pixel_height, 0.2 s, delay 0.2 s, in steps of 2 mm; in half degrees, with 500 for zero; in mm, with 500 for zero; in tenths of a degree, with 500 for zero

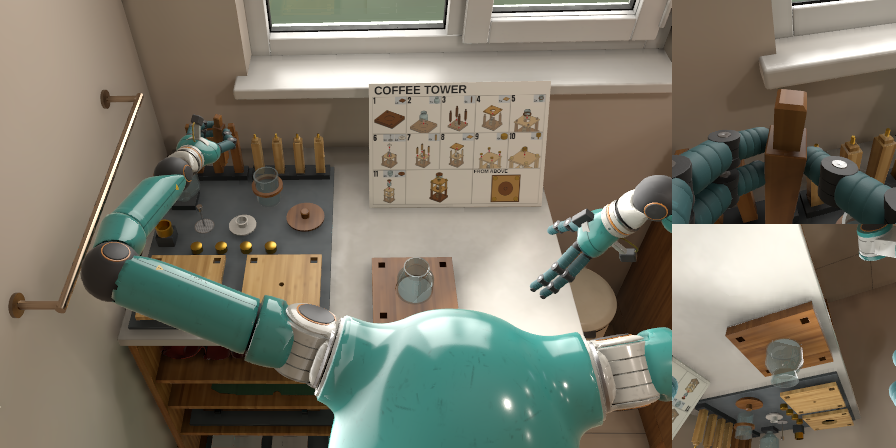R 355 935 763, -51 84 20, -35 1 -94, 126, tips 0 -75 146, 12 74 147, -12 74 147. L -299 931 1146, 21 31 93, 96 12 -26, 15, tips 0 17 144, 12 -15 146, -12 -16 146. Base. Camera 1971, -3 74 68, 100 4 0

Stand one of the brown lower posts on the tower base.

R548257518 L261140519499529506485t500470483i500524489m500525488 B500500500
